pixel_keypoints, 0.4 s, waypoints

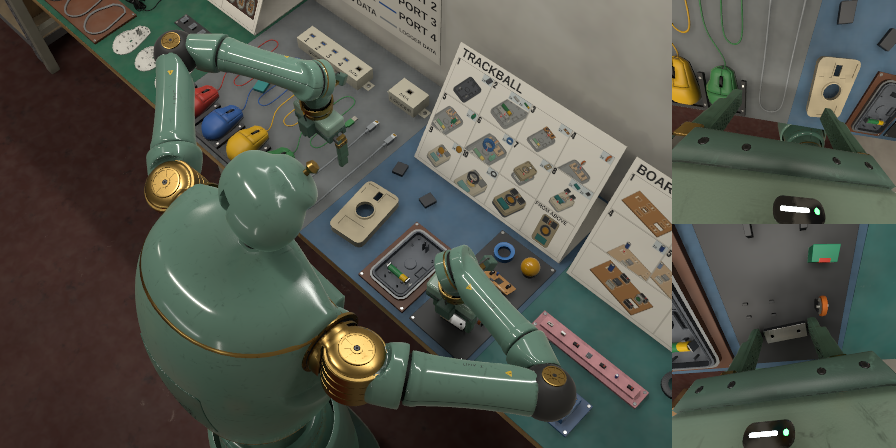R 244 191 1669, 10 52 85, 77 50 -39, 64. L -25 -172 1766, 10 53 84, 67 59 -45, 110. Base. Camera 1551, -9 -53 -84

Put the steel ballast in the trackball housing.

R618597500609630494623643506 L481328500
